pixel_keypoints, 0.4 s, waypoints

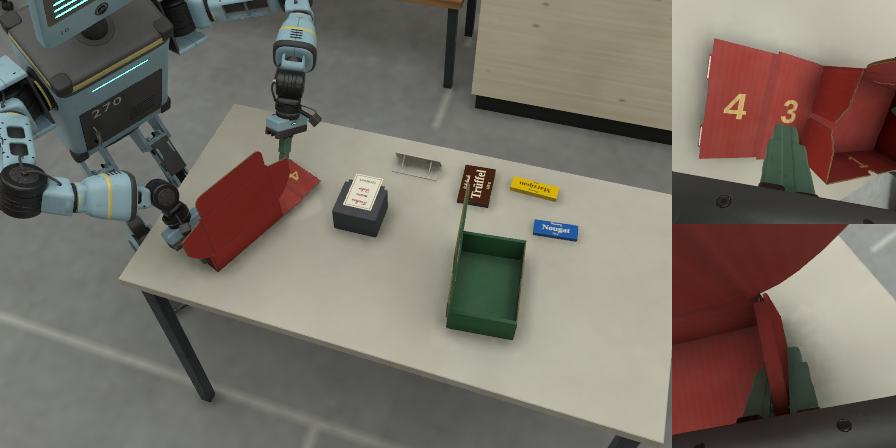R -338 85 1772, 42 75 50, -69 63 -36, 9. L -141 -180 1854, -12 87 47, -66 29 -69, 0. Base. Camera 1445, -7 -62 -78

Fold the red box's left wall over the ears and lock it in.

R343499501373545500366553502 L484332549472394530478395534 B500500500
